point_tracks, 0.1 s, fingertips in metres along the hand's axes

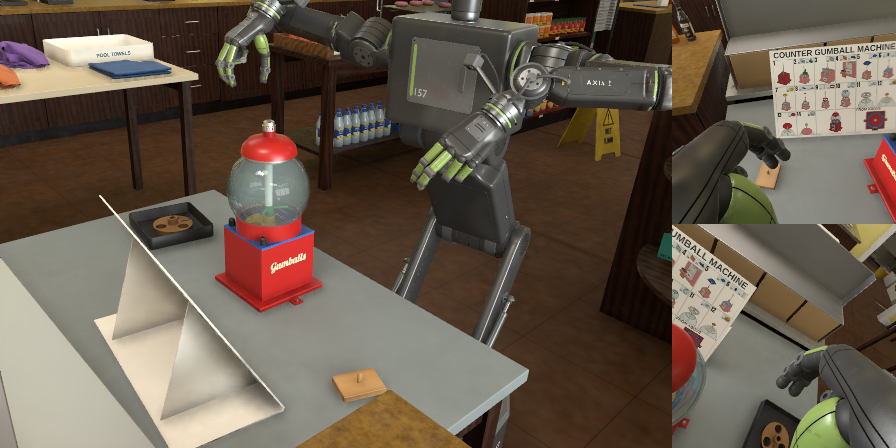R -194 -317 1334, -3 91 42, -84 20 -50, 60, tips 15 9 124, 24 84 125, 6 85 125, -10 40 66, -21 39 60. L 172 -91 1101, -44 63 64, 60 -32 73, 70, tips 15 -5 125, 24 -89 125, 6 -89 125, -10 -41 66, -21 -39 60. Base. Camera 722, 5 -90 -43
0: (244.4, 19.8, 1.284)
1: (262.6, 75.9, 1.354)
2: (229.2, 79.0, 1.314)
3 thumb: (0.015, 0.009, 0.124)
4 index: (0.024, 0.084, 0.125)
5 middle: (0.006, 0.085, 0.125)
6 ring: (-0.010, 0.040, 0.066)
7 little: (-0.021, 0.039, 0.060)
10: (469.5, 123.6, 1.024)
11: (442.7, 166.1, 1.134)
12: (418.2, 179.2, 1.068)
13 thumb: (0.015, -0.005, 0.125)
14 index: (0.024, -0.089, 0.125)
15 middle: (0.006, -0.089, 0.125)
16 ring: (-0.010, -0.041, 0.066)
17 little: (-0.021, -0.039, 0.060)
base: (0.000, 0.000, 0.000)

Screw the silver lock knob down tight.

0: (241.3, 17.8, 1.303)
1: (256.6, 72.4, 1.381)
2: (228.9, 77.0, 1.326)
7 little: (-0.022, 0.039, 0.059)
10: (469.6, 123.6, 1.024)
11: (442.7, 166.1, 1.134)
12: (418.3, 179.2, 1.069)
14 index: (0.023, -0.088, 0.125)
15 middle: (0.006, -0.090, 0.125)
17 little: (-0.022, -0.039, 0.060)
